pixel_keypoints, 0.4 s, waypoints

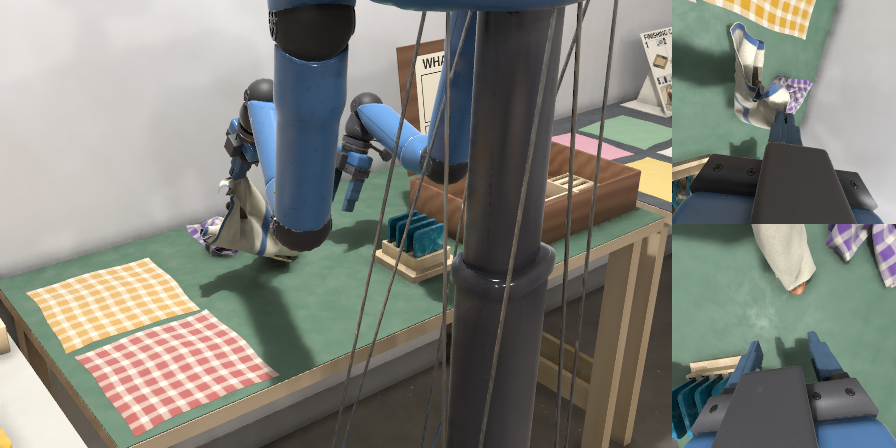R 6 -53 1911, -29 94 19, -59 -33 74, 66. L -205 -109 1719, -32 57 75, -50 -78 38, 2. Base. Camera 1678, -1 -91 -42

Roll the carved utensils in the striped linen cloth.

R517391500 L424355500406400502412416501 B500500500
